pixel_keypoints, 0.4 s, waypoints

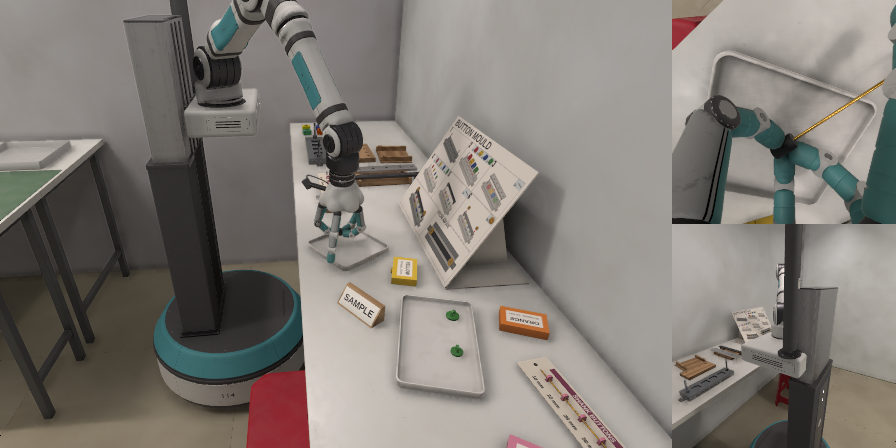R 12 27 1065, -1 83 55, 99 -5 9, 9, tips 0 -13 132, 107 -35 134, 7 10 131, -7 10 132, -107 -35 134. Base. Camera 1366, 0 -88 -48

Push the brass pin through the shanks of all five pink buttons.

R500424595495483590503483589t500509493i500500500m497493495r503493495l500500500 B500500500
